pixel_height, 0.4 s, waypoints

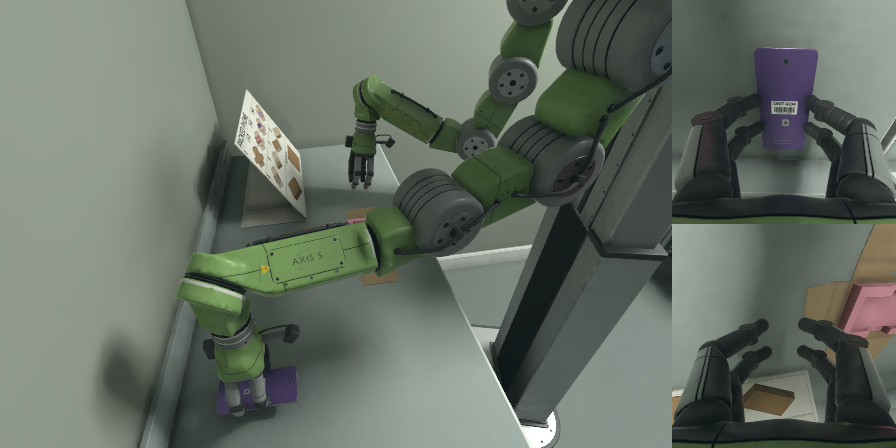R 38 573 917, -15 97 -19, 15 -17 -98, 32, tips 18 -24 146, 18 24 146, -18 24 146, -18 -23 146. L -169 580 297, 0 100 -1, 15 -1 -99, 45, tips 18 30 146, 18 -32 146, -18 -32 147, -18 32 147. Base. Camera 643, -3 63 78, 100 5 0

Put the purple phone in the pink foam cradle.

R358180070500500500501t500500500i500501500m500501500r500500500 L287333074487540526485t500485496i500526492m500526492r500474492 B500500500
